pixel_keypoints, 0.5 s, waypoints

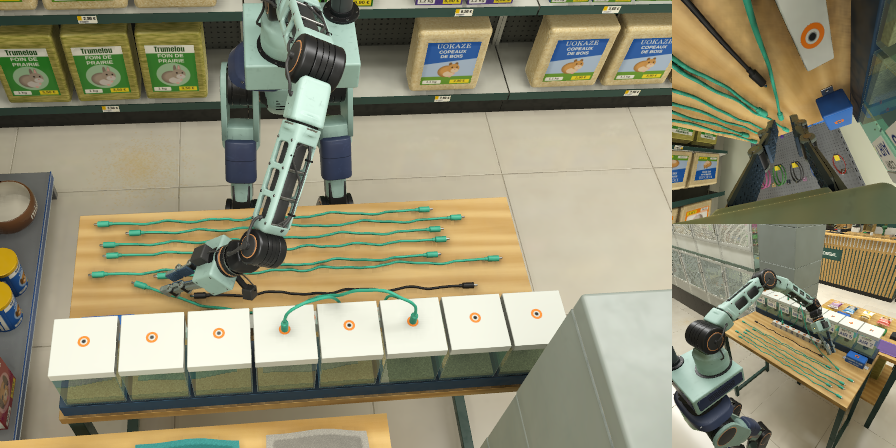R -335 120 1595, -72 27 64, -20 80 -56, 24. Camera 2280, 6 -56 -82

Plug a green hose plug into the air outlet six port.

R344569529316572528307598529
